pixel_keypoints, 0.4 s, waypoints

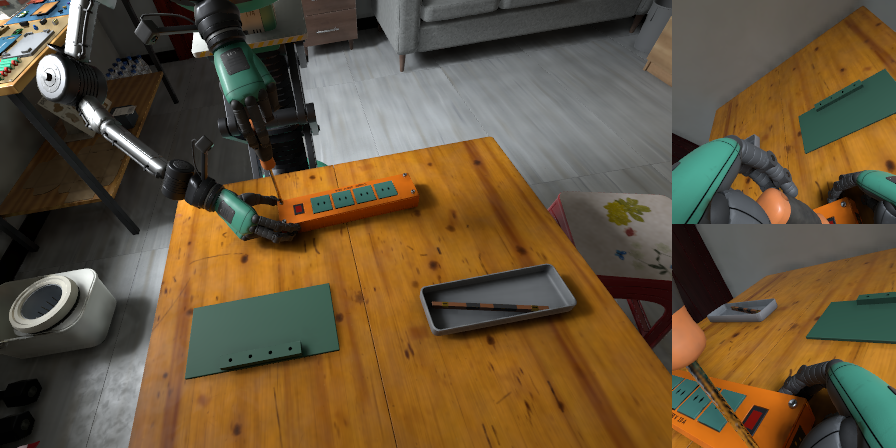R -105 -18 725, 81 4 58, 40 69 -61, 68, tips 15 7 125, 24 91 125, 6 90 125, -10 43 56, -22 42 51. L -138 -152 593, 16 63 76, -40 -67 63, 24, tips 15 -28 124, 23 -65 125, 6 -67 126, -10 -43 56, -21 -38 54. Base. Camera 1237, -10 -64 -77

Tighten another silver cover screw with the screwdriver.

R393480500444468494455503506t500529496i499484500m500485498r500499500l500500500 L396262515425358498416372519t501473491i498512496m500515494r500500500l501500500
